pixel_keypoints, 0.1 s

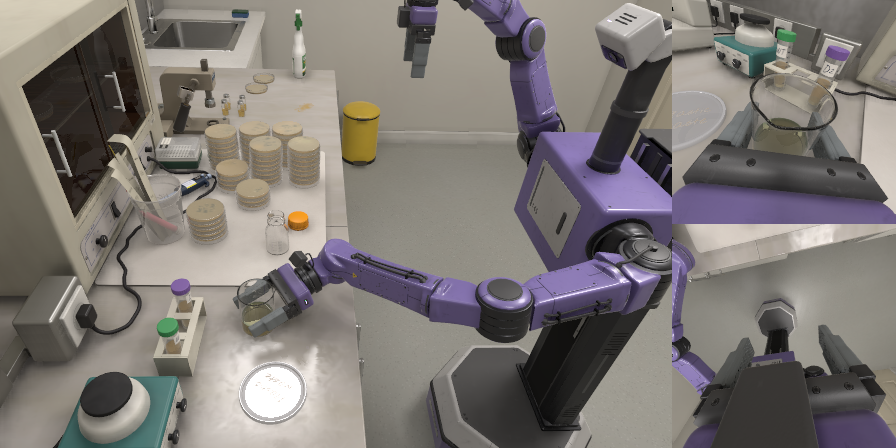R 172 -355 1020, -3 78 62, -3 -62 78, 94. L -173 179 910, -84 49 -25, -51 -55 66, 73. Camera 1655, 3 -79 -62

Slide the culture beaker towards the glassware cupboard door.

R584172500581273500572247500 L477571525420610500445645518
